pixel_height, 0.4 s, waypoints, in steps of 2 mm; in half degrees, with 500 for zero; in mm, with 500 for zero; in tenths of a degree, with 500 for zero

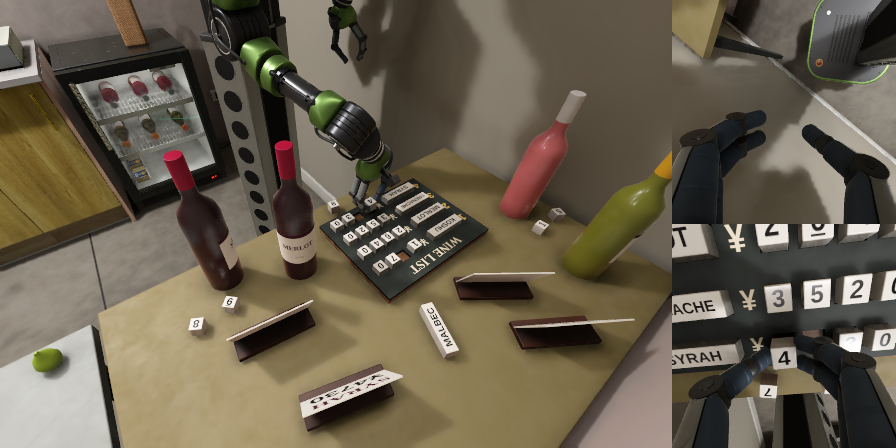R 84 518 586, 0 100 0, -81 0 -58, 20, tips 0 -19 145, 12 18 147, -12 18 147. L 52 345 1116, 30 95 -13, -87 32 38, 36, tips 0 27 145, 12 -26 146, -12 -26 146. Base. Camera 1389, 0 72 70, 100 1 0

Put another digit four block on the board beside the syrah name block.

R369202434500500500485t500508497i500493498m500493498 L351056522500500500499t500499500i500500500m500500500 B500500500
